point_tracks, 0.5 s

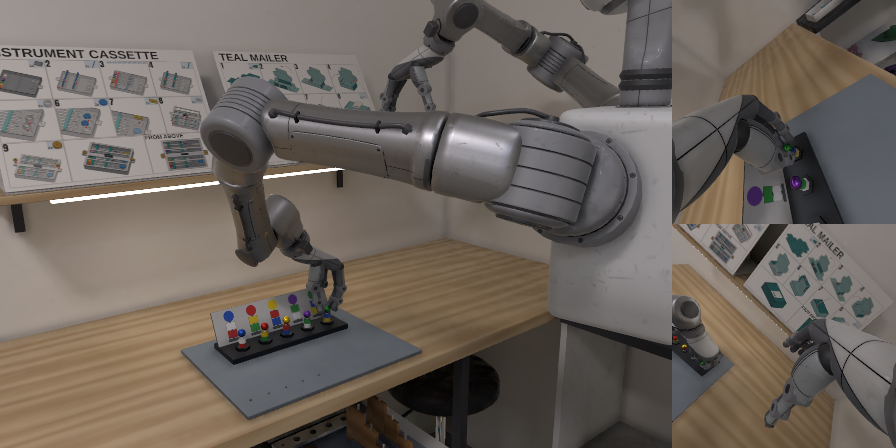R 151 -229 1162, 3 97 22, -73 -14 67, 104, tips 9 -10 133, 25 112 135, 7 113 135, -11 113 131. L -21 174 1173, 2 98 22, -75 16 -64, 13, tips 16 -36 134, 26 -66 135, 6 -66 135, -11 -47 60. Base. Camera 497, -2 -97 -23
0: (406.6, 56.1, 1.135)
1: (431.1, 115.3, 1.120)
2: (383.4, 115.0, 1.203)
3: (0.009, -0.010, 0.133)
4: (0.025, 0.112, 0.135)
5: (0.007, 0.113, 0.135)
6: (-0.011, 0.113, 0.131)
10: (323.7, 250.1, 1.147)
11: (319.2, 306.3, 1.162)
12: (331.1, 302.3, 1.184)
13: (0.016, -0.036, 0.134)
14: (0.026, -0.066, 0.135)
15: (0.006, -0.066, 0.135)
16: (-0.011, -0.047, 0.060)
base: (0.000, 0.000, 0.000)

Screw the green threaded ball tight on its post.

0: (406.7, 56.0, 1.134)
1: (431.2, 115.2, 1.120)
2: (383.5, 114.9, 1.203)
10: (324.6, 249.4, 1.147)
11: (328.0, 306.6, 1.156)
12: (324.2, 300.2, 1.192)
13: (0.016, -0.033, 0.134)
14: (0.026, -0.067, 0.135)
15: (0.007, -0.068, 0.135)
16: (-0.011, -0.043, 0.069)
